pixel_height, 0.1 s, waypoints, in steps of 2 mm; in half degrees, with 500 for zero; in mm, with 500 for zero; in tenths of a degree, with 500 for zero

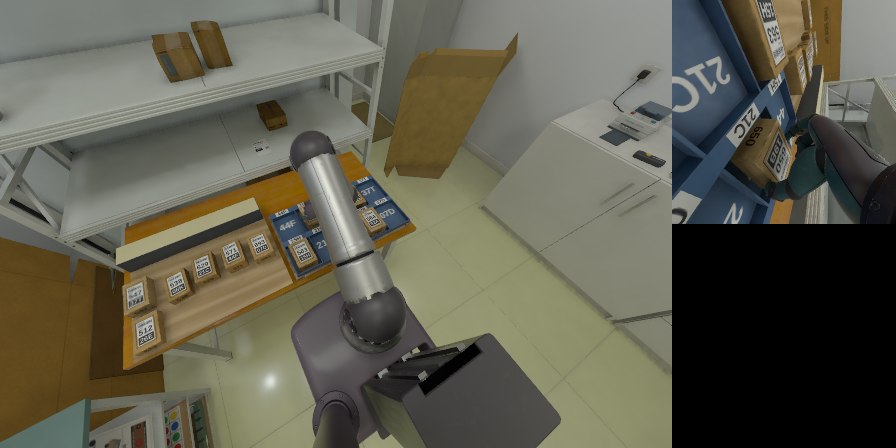R -111 802 596, -30 79 54, -88 0 -48, 50, tips 15 2 124, 15 90 125, 7 45 62, -10 43 56, -22 42 51. Base. Camera 1619, 0 83 56, 100 0 0

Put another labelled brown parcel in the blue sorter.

R306209428501500500515t500489500i500512500m500498506r500498503l501498502 B500500500
